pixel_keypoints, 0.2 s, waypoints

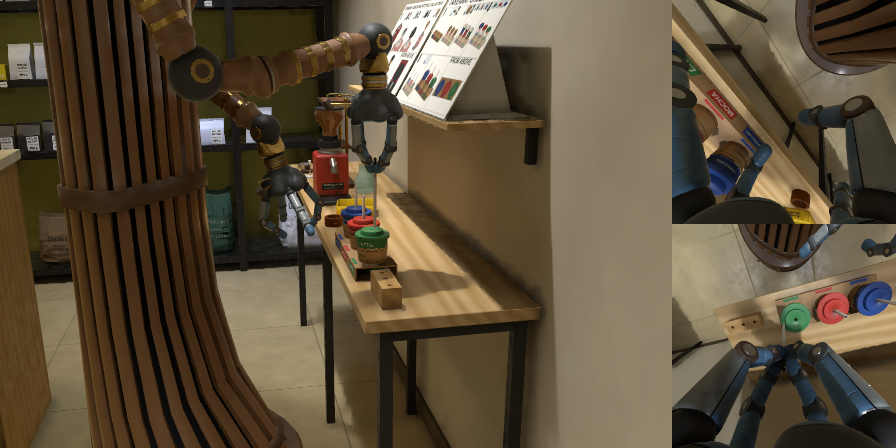R 92 -136 1573, 2 96 27, 77 -19 61, 1, tips 0 -10 177, 10 0 177, 0 10 177, -11 0 177. L -104 16 1820, 29 93 23, -90 34 -26, 60, tips 0 40 171, 146 0 157, 0 -39 171, -143 0 160. Base. Camera 578, -2 -96 -27

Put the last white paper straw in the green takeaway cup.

R536334517534410518539409516t500517489i475500482m500474482r525500482 L448445500448514500473501499t500500500i500500500m499500499r496500496 B500500500
